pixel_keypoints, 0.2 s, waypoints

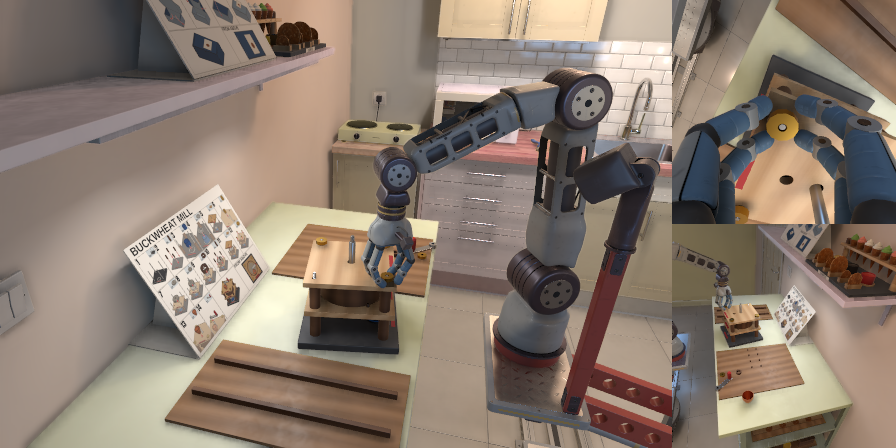R 114 117 1040, -2 90 43, -94 14 -32, 19, tips 19 -18 147, 18 18 147, -18 17 147, -18 -18 146. Base. Camera 746, 1 -90 -43

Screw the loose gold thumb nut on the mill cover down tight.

R553504500554570510543582490t500500500i500500500m500500500r500499500 B500500500
